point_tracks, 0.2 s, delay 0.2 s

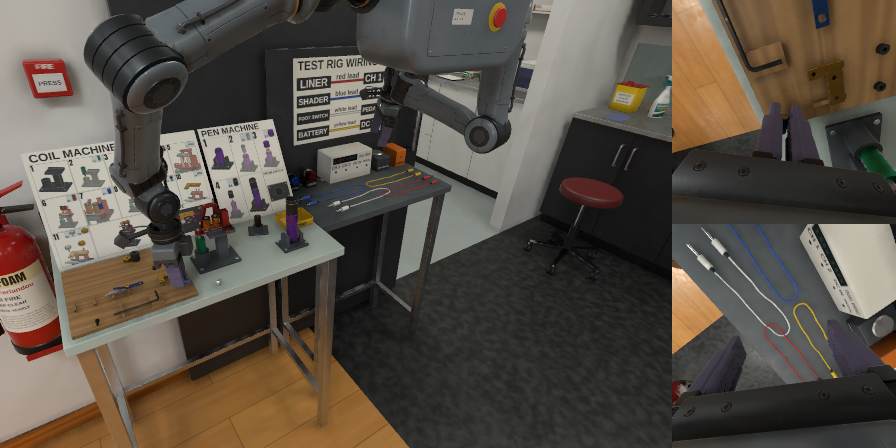R 146 -303 1343, -21 77 60, -17 -63 76, 94. L -368 129 914, -2 83 56, -12 -56 82, 11. Base. Camera 1523, 5 -86 -51
0: (387.8, 101.5, 1.272)
1: (381.8, 142.9, 1.300)
2: (373.6, 127.6, 1.386)
10: (166.2, 236.7, 0.847)
11: (179.2, 273.7, 0.927)
12: (176.4, 282.7, 0.901)
base: (0.000, 0.000, 0.000)

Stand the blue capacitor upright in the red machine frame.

0: (387.8, 101.5, 1.271)
1: (381.8, 142.8, 1.299)
2: (373.5, 127.6, 1.386)
10: (179.7, 230.2, 0.830)
11: (192.9, 254.2, 0.934)
12: (188.8, 261.2, 0.923)
